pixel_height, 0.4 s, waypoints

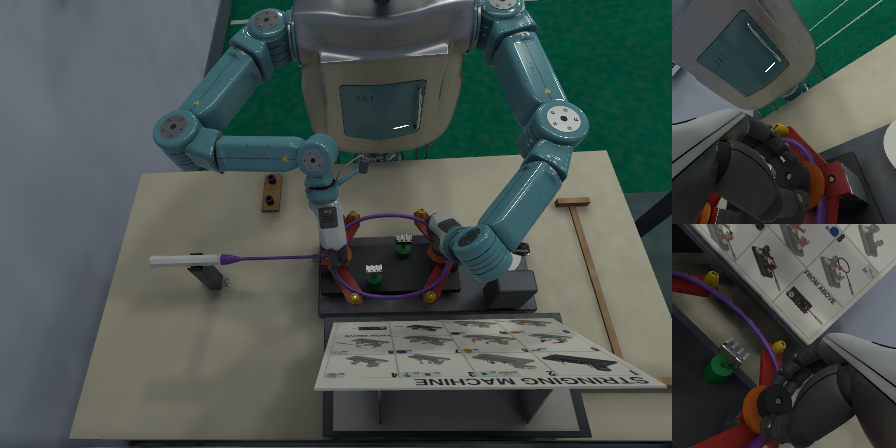R -64 791 361, 0 100 0, 7 0 -100, 30, tips 14 23 124, 24 68 125, 7 68 125. L 153 790 360, 0 100 0, 34 0 -94, 29, tips 15 -25 124, 24 -68 125, 6 -69 125. Base. Camera 972, -8 88 47, 100 9 0

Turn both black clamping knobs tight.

R338248181501430500506t500497500i500504500m500503500 L441245182500430500505t500503500i500498500m500498500 B500500500
